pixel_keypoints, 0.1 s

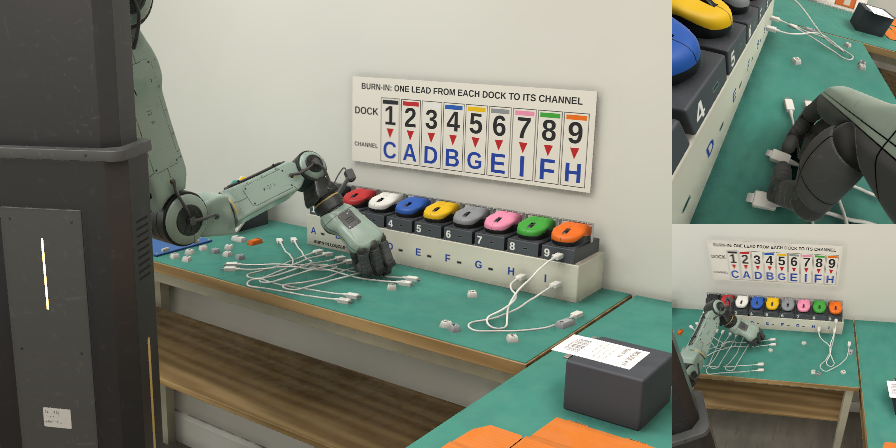R 83 104 1866, 25 84 48, 61 25 -75, 4, tips 23 40 129, 24 73 131, 8 53 89, -14 48 80. Base. Camera 552, 0 -97 -24

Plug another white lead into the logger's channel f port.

R525501500535570499541573501t500503500i500495500m500500500r500500500
